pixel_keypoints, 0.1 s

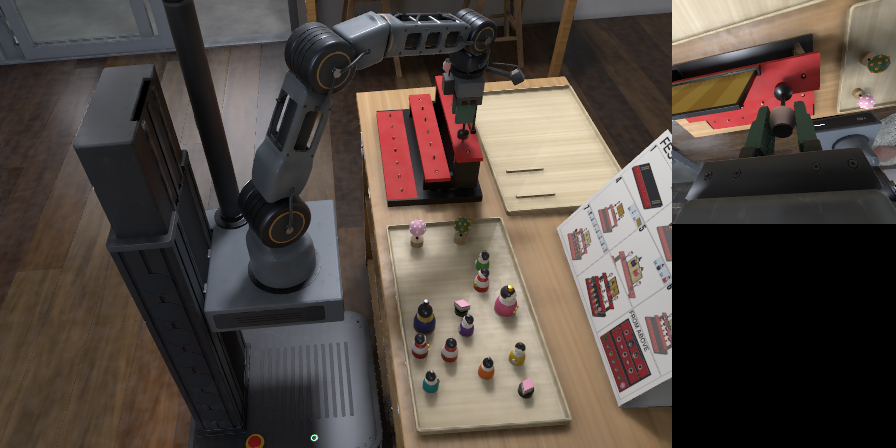R 274 -241 1270, 6 70 71, 2 71 -70, 27. Base. Camera 962, -6 -70 -72

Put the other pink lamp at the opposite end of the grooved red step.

R630259501623325500627341503 B500500500
